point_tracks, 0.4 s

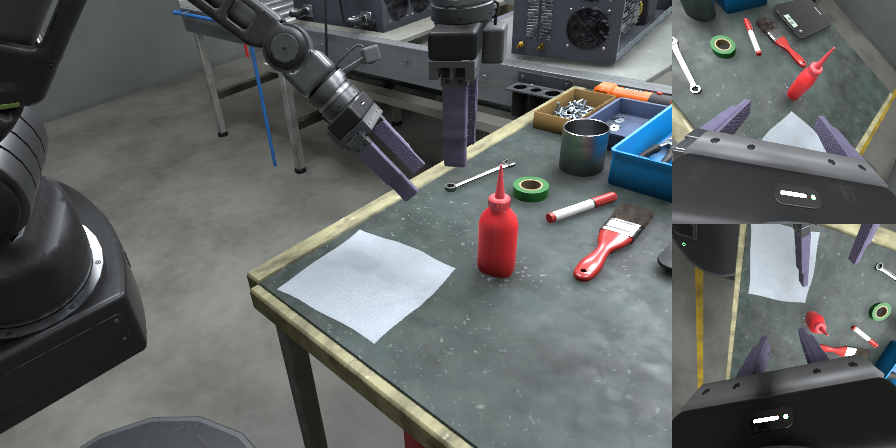R 147 -94 644, 11 84 54, 36 -54 76, 50. L 114 -73 834, 70 69 15, -22 42 -88, 110. Camera 538, -12 -83 -54
0: (460.7, 40.0, 0.580)
1: (453.6, 156.6, 0.618)
2: (464.8, 131.2, 0.671)
10: (355.1, 118.1, 0.816)
11: (405.5, 190.5, 0.777)
12: (413.8, 161.6, 0.891)

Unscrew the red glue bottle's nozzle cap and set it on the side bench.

0: (490.8, 44.9, 0.620)
1: (474.7, 152.9, 0.663)
2: (498.7, 130.4, 0.707)
10: (374.1, 141.6, 0.835)
11: (421.0, 211.2, 0.779)
12: (446.5, 175.4, 0.880)
